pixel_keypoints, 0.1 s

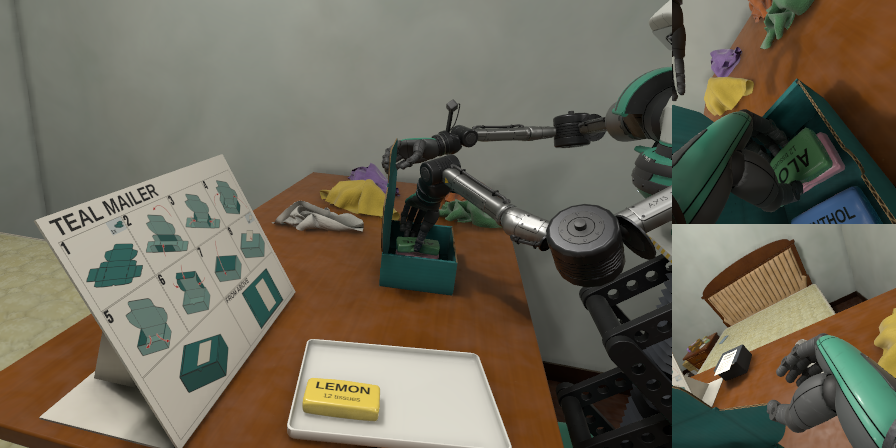R 154 -156 1207, -54 61 -58, -82 -23 53, 31, tips 15 24 124, 21 70 125, 4 70 125, -13 70 122, -27 72 110. L 193 41 1102, -26 90 34, -18 30 -94, 39, tips 15 -19 124, 21 -73 126, 4 -73 125, -13 -68 122, -27 -69 109. Base. Camera 434, 5 -95 -32

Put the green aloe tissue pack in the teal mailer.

R579374500566411502551406498t500500500i500501500m500501500r500501500l500500500 L597456501580534498580519504t499500500i500499500m500498500r500494500l500494500 B500500500
